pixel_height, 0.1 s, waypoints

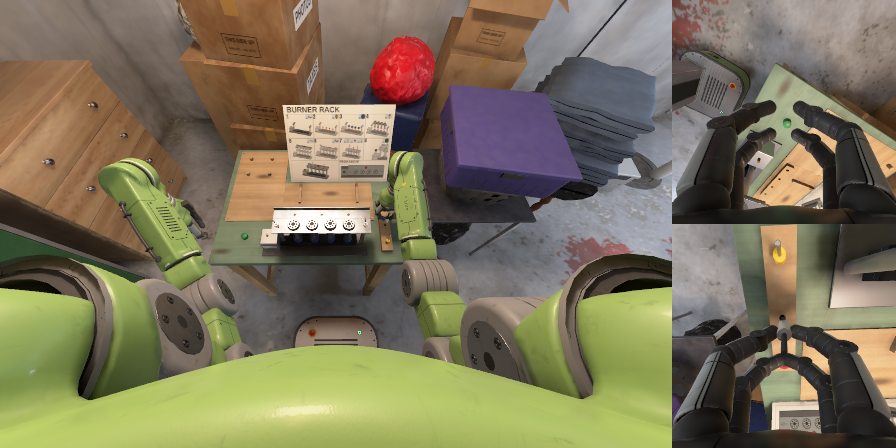R 189 716 422, -1 100 1, -100 -1 0, 10, tips 18 -12 146, 18 13 146, -18 5 144, -18 -5 144. L -430 625 302, 0 100 0, -51 0 86, 18, tips 19 17 146, 18 -17 146, -18 -17 147, -18 17 146. Base. Head 0 62. Camera 787, 0 88 47, 100 0 0

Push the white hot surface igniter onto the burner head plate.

R386206119499499499490t500521489i500471485m500478487r500523487 L196231162500500500499t500498500i500500500m500500500r500500500 B501500500 E496500
